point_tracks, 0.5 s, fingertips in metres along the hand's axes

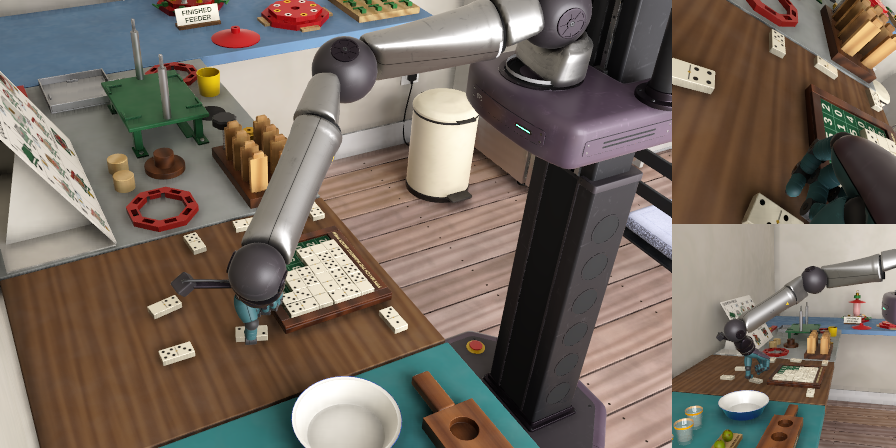R -137 165 1223, -3 81 58, -11 -58 80, 17, tips 17 25 107, 17 69 108, 6 44 74, -10 40 66, -22 39 60. Base. Camera 869, 3 -81 -58
0: (246.0, 268.1, 1.153)
1: (249.4, 334.7, 1.208)
2: (248.9, 318.8, 1.238)
3 thumb: (0.017, 0.025, 0.107)
4 index: (0.017, 0.069, 0.108)
5 middle: (0.006, 0.044, 0.074)
6 ring: (-0.010, 0.040, 0.066)
7 little: (-0.022, 0.039, 0.060)
base: (0.000, 0.000, 0.000)

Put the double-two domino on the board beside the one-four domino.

0: (246.2, 275.5, 1.161)
1: (249.7, 339.7, 1.220)
2: (249.2, 326.9, 1.243)
3 thumb: (0.018, 0.030, 0.107)
4 index: (0.018, 0.064, 0.108)
5 middle: (0.006, 0.044, 0.073)
6 ring: (-0.010, 0.040, 0.065)
7 little: (-0.021, 0.039, 0.060)
